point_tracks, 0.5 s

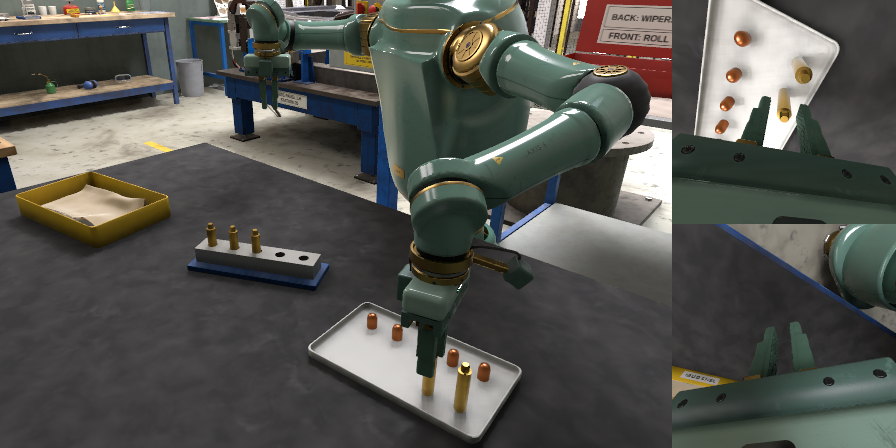R -170 -309 1306, 0 90 43, 100 1 -2, 16. L 118 163 628, 1 90 43, -47 38 -80, 32. Base. Camera 486, 0 -90 -44
0: (266.4, 54.3, 1.254)
1: (261.9, 103.0, 1.307)
2: (275.9, 103.1, 1.306)
10: (438.4, 271.2, 0.577)
11: (423.5, 367.6, 0.608)
12: (437.0, 343.0, 0.649)
base: (0.000, 0.000, 0.000)

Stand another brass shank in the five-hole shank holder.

0: (266.3, 54.4, 1.254)
1: (261.8, 103.1, 1.307)
2: (275.9, 103.2, 1.306)
10: (436.9, 278.9, 0.583)
11: (426.4, 366.4, 0.625)
12: (431.6, 356.9, 0.641)
